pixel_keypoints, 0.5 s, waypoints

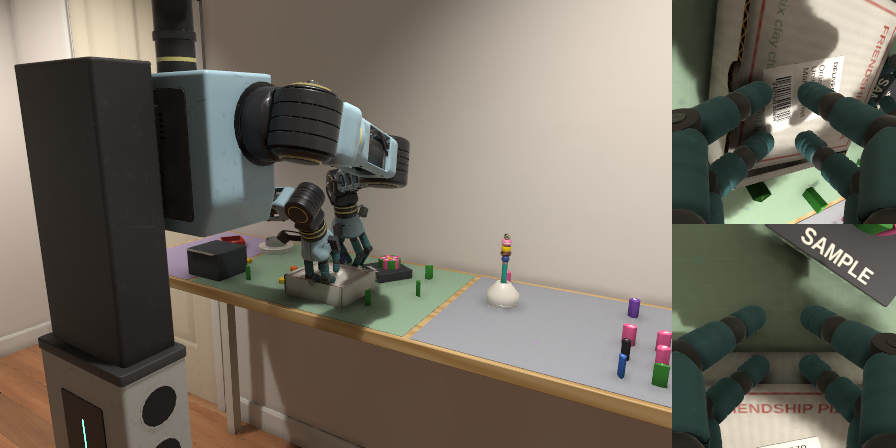R 39 100 1318, 10 93 37, 82 13 -55, 20, tips 19 -18 131, 19 18 131, -19 18 131, -19 -18 131. L -22 113 1187, 19 70 69, 27 -71 65, 14, tips 18 16 131, 19 -15 130, -19 -14 130, -19 16 131. Base. Camera 1245, -1 -97 -22

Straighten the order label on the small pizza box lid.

R509493499506554500521559497t500501500i500500500m500500500r500500500 L481518512494559513489579510t500500500i500493503m500491503r500501500 B500500500
